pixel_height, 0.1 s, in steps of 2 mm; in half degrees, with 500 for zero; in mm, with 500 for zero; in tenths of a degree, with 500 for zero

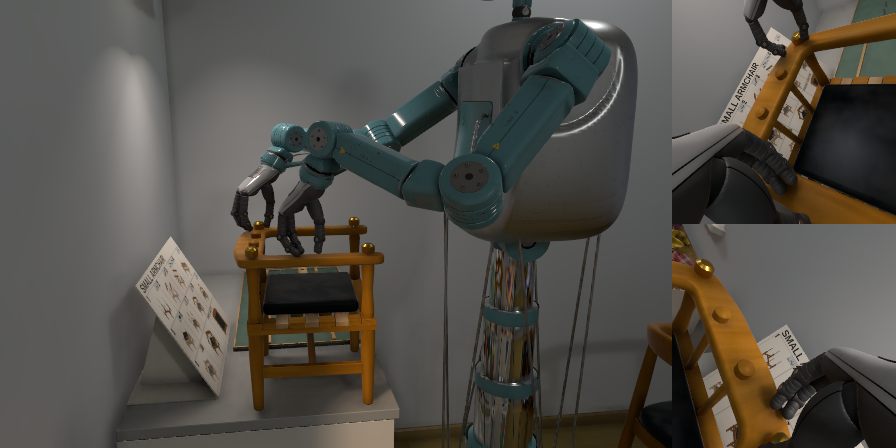R -192 283 1269, 0 100 0, -83 1 -57, 34, tips 14 19 125, 24 67 125, 6 69 125. L -59 282 1044, 19 98 -9, 88 -21 -43, 29, tips 15 -25 124, 23 -68 125, 7 -69 125. Base. Camera 1387, 0 22 98, 100 1 0

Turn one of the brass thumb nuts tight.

R262223552500500500493t503508499i500501500m500500500 L308254545498500496509t500500500i502482502m500501500 B500500500
